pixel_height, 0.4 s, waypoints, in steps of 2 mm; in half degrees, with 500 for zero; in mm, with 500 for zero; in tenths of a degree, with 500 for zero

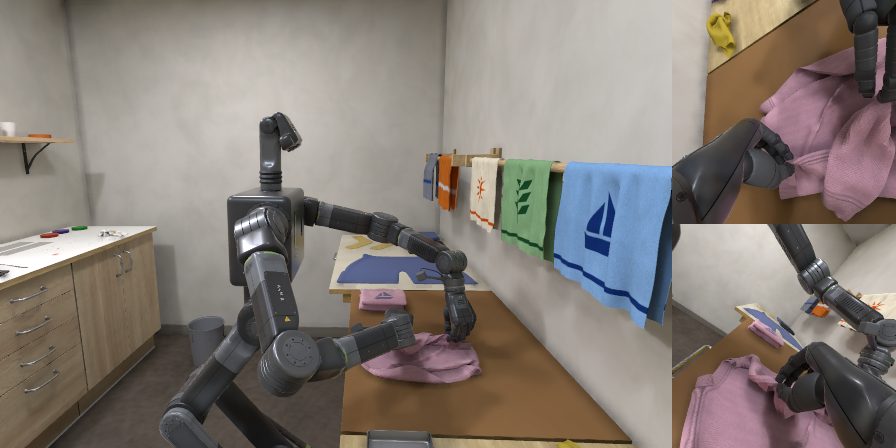R 155 523 1079, 8 84 54, 13 -55 83, 0, tips 14 44 122, 21 57 125, 4 57 124, -13 53 122, -28 55 109. L 332 542 1119, -8 94 33, -24 -34 91, 1, tips 15 -38 125, 21 -54 126, 4 -54 125, -12 -48 122, -27 -50 109. Base. Camera 1390, 0 18 98, 100 1 0

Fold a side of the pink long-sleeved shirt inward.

R386341429t502507497i500493498m500499499r500500500l500500500 L449338419499500500499t499498499i500501500m500501500r500500500l500500500 B500500500
